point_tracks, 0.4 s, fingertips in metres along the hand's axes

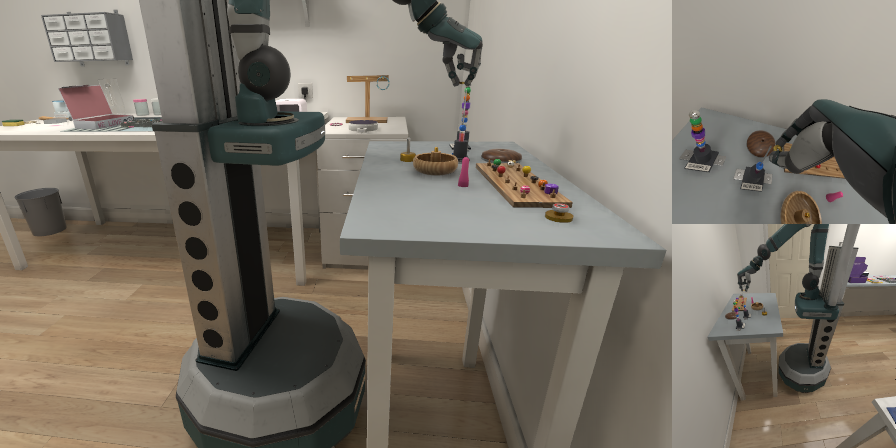R 286 -325 875, 19 75 63, 89 14 -43, 2, tips 15 34 124, 16 58 125, 6 44 65. Base. Camera 1033, -3 -92 -39
0: (462.8, 21.7, 0.799)
1: (456.4, 79.2, 0.880)
2: (466.7, 79.0, 0.870)
3 thumb: (0.015, 0.034, 0.124)
4 index: (0.016, 0.058, 0.125)
5 middle: (0.006, 0.044, 0.065)
base: (0.000, 0.000, 0.000)

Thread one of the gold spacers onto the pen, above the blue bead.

0: (468.1, 30.3, 0.810)
1: (461.7, 86.4, 0.891)
2: (470.8, 86.3, 0.882)
3 thumb: (0.016, 0.041, 0.122)
4 index: (0.017, 0.052, 0.123)
